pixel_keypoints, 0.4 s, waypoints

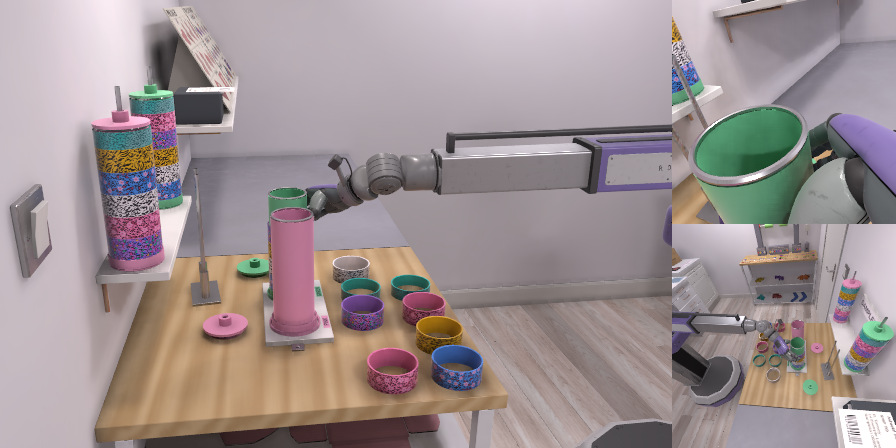R -94 -1 1293, -70 71 -1, -34 -33 88, 93, tips 15 -9 122, 21 101 120, 4 101 123, -13 97 120, -28 97 101. Base. Camera 611, 0 -94 -34

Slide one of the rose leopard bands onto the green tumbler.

R498436502t500501500i500500500m500500500r500505500l500503499 B500500500
